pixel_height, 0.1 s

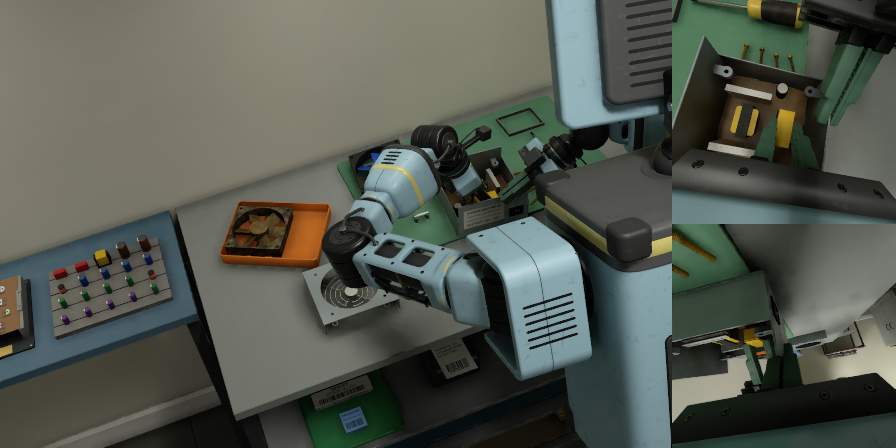R 207 1143 1150, -78 60 -19, 24 0 -97, 2. L 167 1168 1183, 49 87 12, 24 0 -97, 20. Base. Camera 1235, -9 71 69, 99 13 0

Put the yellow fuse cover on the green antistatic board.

R505198083500500500498 L483189083501500499490 B500500500
